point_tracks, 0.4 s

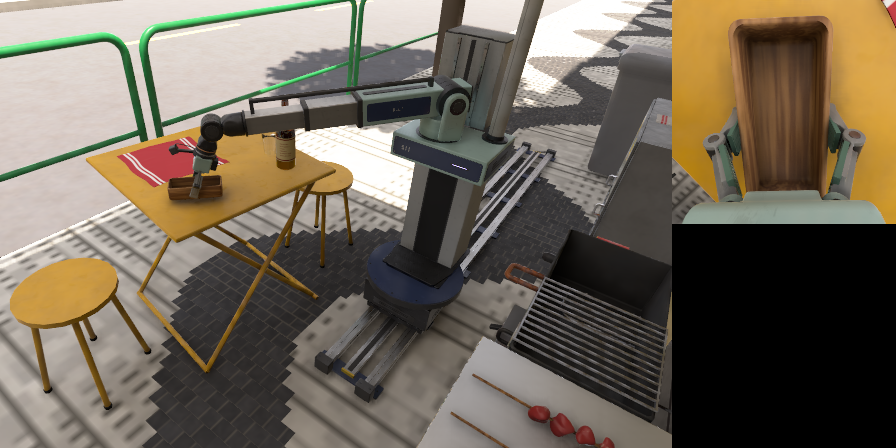R -473 -118 1448, -39 79 47, -22 -57 79, 74. Camera 796, 5 -81 -58
0: (202.4, 156.7, 1.392)
1: (193.0, 195.1, 1.410)
2: (194.0, 180.7, 1.485)

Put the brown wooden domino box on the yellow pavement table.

0: (202.7, 158.1, 1.394)
1: (193.3, 195.6, 1.417)
2: (194.2, 182.7, 1.483)
